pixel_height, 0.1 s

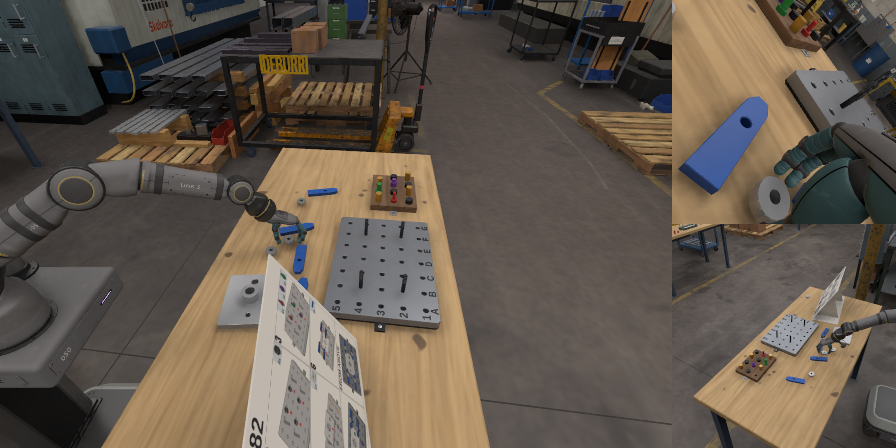R -141 616 726, 0 100 0, 98 0 19, 46, tips 12 10 105, 18 69 106, 3 68 105. Base. Camera 633, -1 61 79, 100 1 0

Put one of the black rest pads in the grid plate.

R288237021500500500501t500500500i500501500m500500500
